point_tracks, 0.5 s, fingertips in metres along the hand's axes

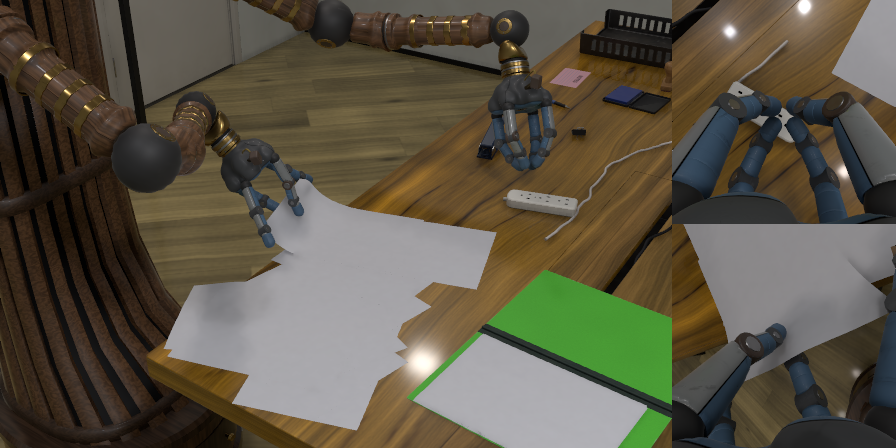R -92 -28 1882, 67 70 23, -69 50 52, 0, tips 0 -10 183, 134 0 168, 0 9 183, -131 0 170. L 402 -132 1891, 12 99 -7, -61 2 -79, 15, tips 0 17 179, 17 0 179, 0 -17 179, -18 0 179. Base. Camera 998, -2 -85 -52
0: (250.8, 168.3, 1.855)
1: (294.0, 207.1, 1.877)
2: (287.6, 211.9, 1.887)
3 thumb: (0.000, -0.010, 0.183)
4 index: (0.134, 0.000, 0.168)
5 middle: (0.000, 0.009, 0.183)
6 ring: (-0.131, 0.000, 0.170)
10: (519.2, 103.8, 1.900)
11: (523.3, 159.7, 1.877)
12: (530.6, 160.3, 1.905)
13 thumb: (0.000, 0.017, 0.179)
14 index: (0.017, 0.000, 0.179)
15 middle: (0.000, -0.017, 0.179)
16 ring: (-0.018, 0.000, 0.179)
base: (0.000, 0.000, 0.000)

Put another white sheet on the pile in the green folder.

0: (257.0, 139.3, 1.818)
1: (295.8, 183.8, 1.845)
2: (288.5, 187.9, 1.855)
3 thumb: (0.000, 0.002, 0.177)
4 index: (0.126, 0.000, 0.172)
5 middle: (0.000, -0.004, 0.178)
6 ring: (-0.135, 0.000, 0.167)
10: (519.2, 103.9, 1.899)
11: (523.3, 159.7, 1.877)
12: (530.6, 160.3, 1.905)
14 index: (0.018, 0.000, 0.179)
16 ring: (-0.018, -0.001, 0.180)
